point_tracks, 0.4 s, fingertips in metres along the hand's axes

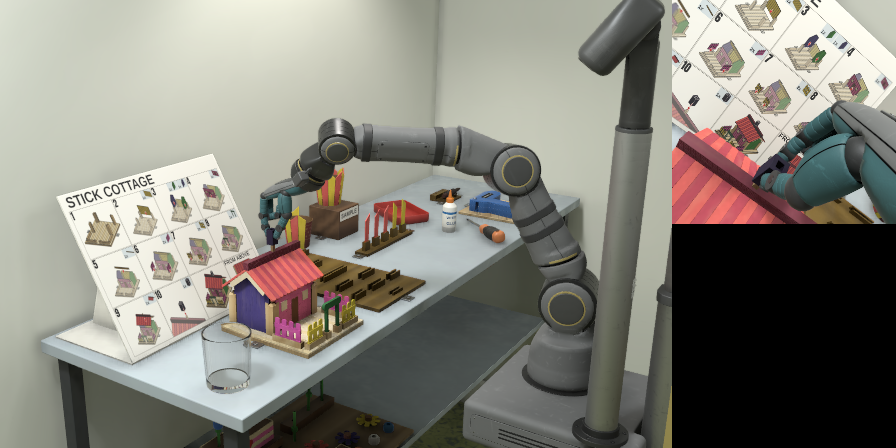R -116 15 1545, -13 97 21, -80 -23 56, 1, tips 13 30 103, 13 51 105, 5 38 53. Base. Camera 653, 0 -95 -30
0: (279.9, 167.3, 1.519)
1: (276.5, 232.8, 1.539)
2: (267.8, 230.0, 1.551)
3 thumb: (0.013, 0.030, 0.103)
4 index: (0.013, 0.051, 0.105)
5 middle: (0.005, 0.038, 0.053)
base: (0.000, 0.000, 0.000)

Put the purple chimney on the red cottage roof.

0: (280.4, 175.5, 1.524)
1: (276.8, 240.6, 1.544)
2: (268.6, 238.0, 1.556)
3 thumb: (0.019, 0.065, 0.082)
4 index: (0.022, 0.013, 0.079)
